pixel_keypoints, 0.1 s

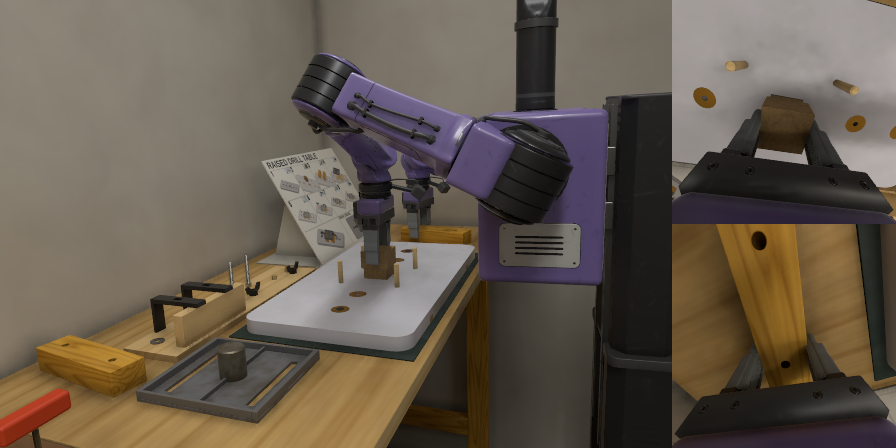R 239 21 1563, 6 98 20, -59 19 -78, 57. L 89 64 1152, 6 98 20, -40 20 -89, 58. Base. Camera 363, -6 -98 -20

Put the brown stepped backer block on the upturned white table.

R581448501587507498577513503 L540476504536565508547553500 B500500500
